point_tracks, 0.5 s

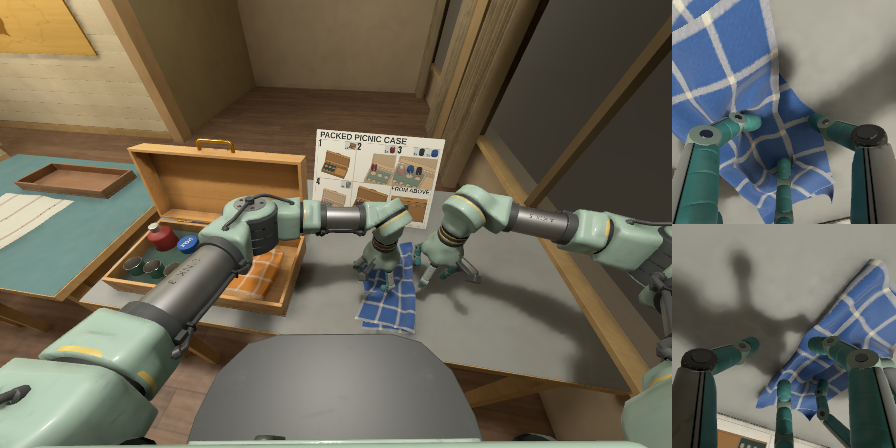R 250 134 610, -4 69 72, -99 -12 6, 63, tips 0 -40 147, 34 20 147, -34 20 147. L 120 152 655, 2 69 72, -99 -8 10, 63, tips 0 39 146, 32 -19 146, -37 -21 146. Base. Head 0 46. Camera 1391, 0 -69 -72
0: (444.2, 244.8, 0.524)
1: (442.4, 274.3, 0.608)
2: (411.4, 270.2, 0.613)
3: (0.000, -0.040, 0.147)
4: (0.034, 0.020, 0.147)
5: (-0.034, 0.020, 0.147)
10: (381.5, 250.2, 0.568)
11: (361.7, 273.5, 0.659)
12: (390.4, 276.5, 0.651)
13: (0.000, 0.039, 0.146)
14: (0.032, -0.019, 0.146)
15: (-0.037, -0.021, 0.146)
base: (0.000, 0.000, 0.000)
head: (-0.007, 0.799)

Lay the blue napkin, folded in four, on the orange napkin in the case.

0: (444.1, 244.8, 0.524)
1: (442.4, 274.2, 0.608)
2: (411.2, 270.1, 0.613)
5: (-0.035, 0.020, 0.147)
10: (379.8, 249.1, 0.566)
11: (364.4, 273.1, 0.655)
12: (384.4, 275.2, 0.650)
13: (0.000, 0.030, 0.145)
14: (0.022, -0.012, 0.145)
15: (-0.025, -0.014, 0.145)
